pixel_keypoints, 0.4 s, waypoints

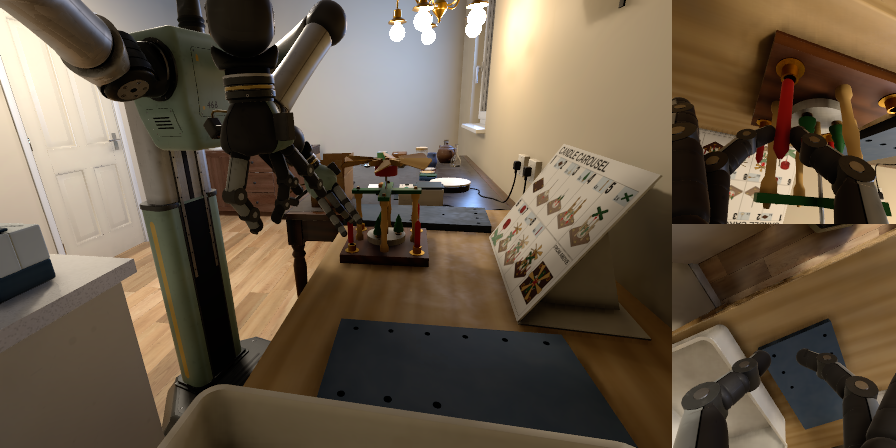R -94 -11 459, 6 94 33, 52 -31 80, 23, tips 0 -21 145, 23 102 129, 0 19 147, -23 102 129. L 32 -20 848, 62 75 25, -3 -29 96, 9, tips 0 13 145, 23 -86 142, 0 -14 146, -23 -91 138. Base. Camera 371, -5 -95 -32

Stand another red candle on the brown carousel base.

R418349500420492504439480496t500500501i500501500m500500500r500501500 L483432505512487499513489510t500495498i500495496m500508497r500500500 B500500500
